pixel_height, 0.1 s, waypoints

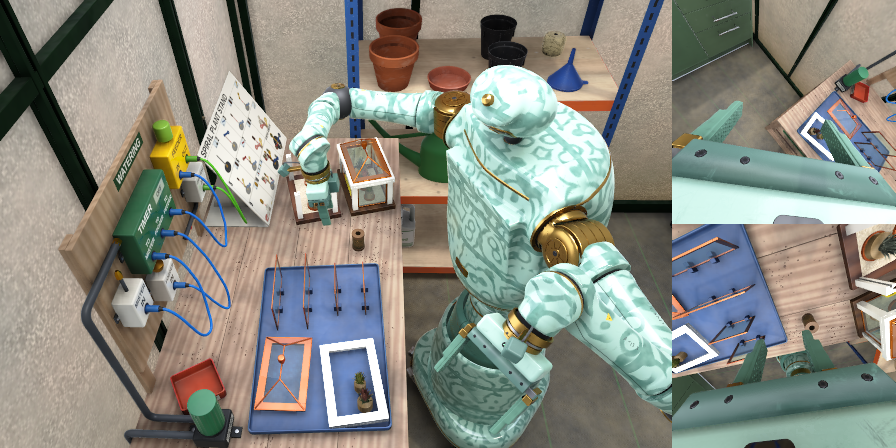R -72 959 991, 13 99 -1, 8 0 100, 50. L 164 791 405, -56 77 -30, -58 -11 81, 110. Base. Camera 1154, -4 71 70, 100 5 0

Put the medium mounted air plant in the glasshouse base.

R328233192500475512500 L469393363500500500500 B500500500
